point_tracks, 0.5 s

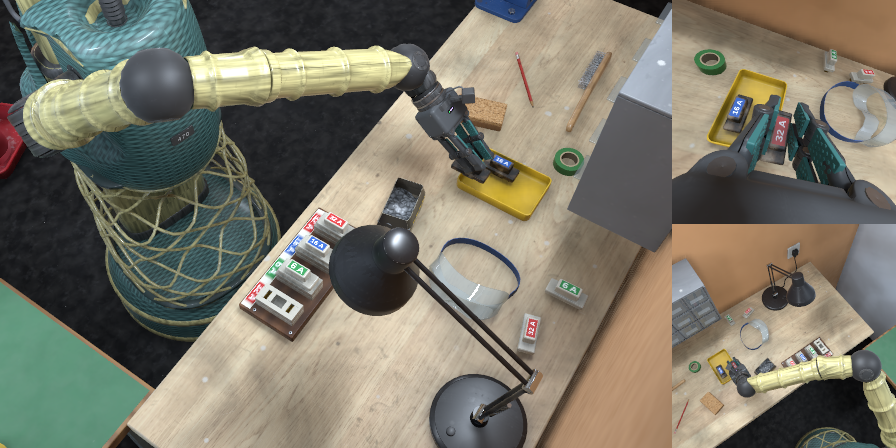R 277 -131 1432, 63 71 32, -57 70 -43, 21. Camera 2148, -3 -53 -85
0: (439.5, 111.1, 1.393)
1: (479.5, 150.3, 1.441)
2: (469.4, 163.9, 1.423)

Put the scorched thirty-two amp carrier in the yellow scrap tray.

0: (451.7, 105.3, 1.406)
1: (490.2, 145.6, 1.451)
2: (482.8, 155.9, 1.437)
